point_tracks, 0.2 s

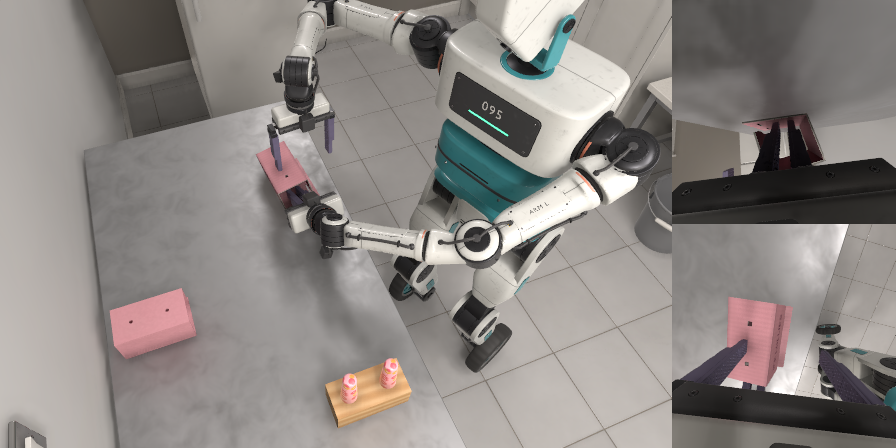R -82 -174 1292, 0 59 81, 90 -36 26, 128. L -107 -80 1309, -40 -37 84, -89 36 -27, 14. Base. Camera 1027, 0 -59 -81
0: (300.4, 119.3, 1.195)
1: (276.1, 164.4, 1.272)
2: (329.0, 145.7, 1.311)
10: (310.6, 208.1, 1.209)
11: (287.7, 194.4, 1.305)
12: (299.6, 189.9, 1.314)
base: (0.000, 0.000, 0.000)

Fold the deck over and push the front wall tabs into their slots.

0: (300.3, 120.7, 1.200)
1: (276.7, 165.7, 1.278)
2: (329.4, 146.6, 1.316)
10: (310.9, 214.0, 1.224)
11: (289.1, 202.8, 1.323)
12: (300.8, 198.2, 1.332)
